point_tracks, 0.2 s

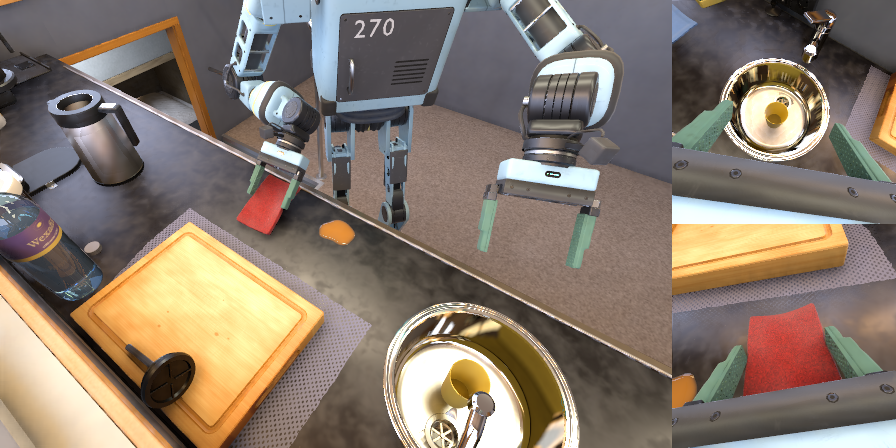R -163 -66 811, -38 92 3, -88 -37 31, 89. L 272 38 474, -16 98 10, -97 -18 16, 110. Camera 1451, 0 -64 -77
0: (286.4, 149.8, 0.808)
1: (286.3, 203.8, 0.794)
2: (249.6, 188.1, 0.828)
10: (546.1, 165.0, 0.462)
11: (479.3, 241.1, 0.485)
12: (576.9, 258.5, 0.464)

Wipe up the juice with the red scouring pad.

0: (304.3, 153.8, 0.797)
1: (305.7, 208.7, 0.783)
2: (267.1, 193.3, 0.815)
10: (546.2, 165.3, 0.463)
11: (479.3, 241.3, 0.485)
12: (576.8, 258.8, 0.465)
